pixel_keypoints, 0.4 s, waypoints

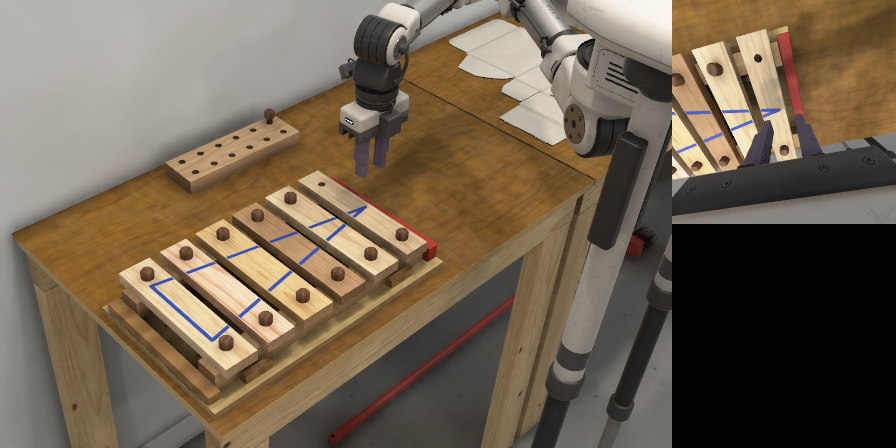R 56 -97 1474, -4 78 62, 72 -41 56, 31. Base. Camera 994, 4 -78 -63

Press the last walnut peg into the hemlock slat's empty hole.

R487250571474349569496334568 B500500500
